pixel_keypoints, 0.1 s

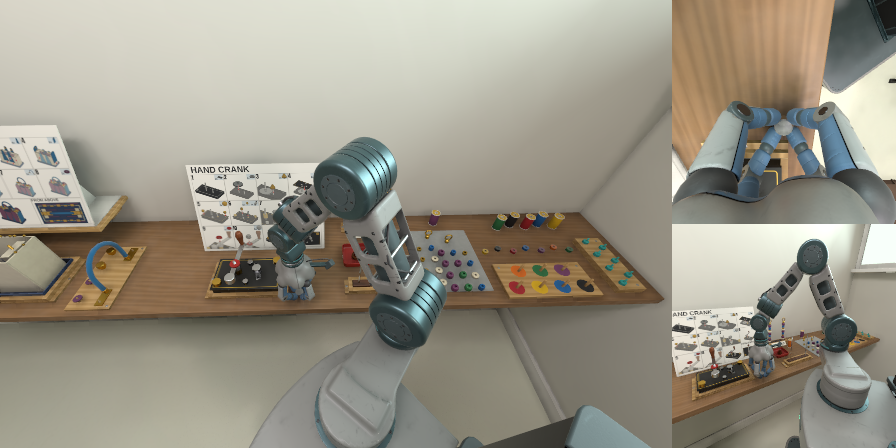R -112 205 818, 0 71 71, -68 52 -51, 18, tips 0 -19 156, 18 0 157, 0 18 156, -18 0 157. Base. Head -43 45. Camera 742, 0 -71 -71

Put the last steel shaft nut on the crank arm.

R458564500465595495459603505t500522487i466500477m500467477r534500477 B500500500
